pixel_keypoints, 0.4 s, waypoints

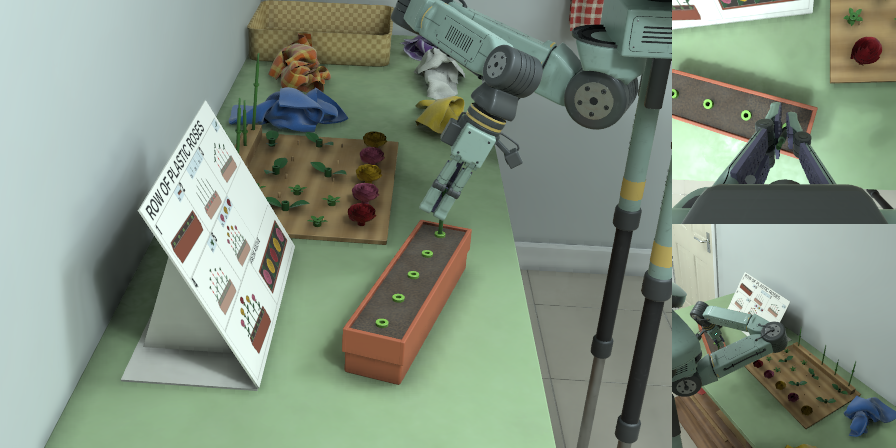R 163 -32 1604, -45 83 34, 10 -33 94, 6. Base. Camera 806, 3 -90 -44

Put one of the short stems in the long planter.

R633383503597483498597470507 B500500500
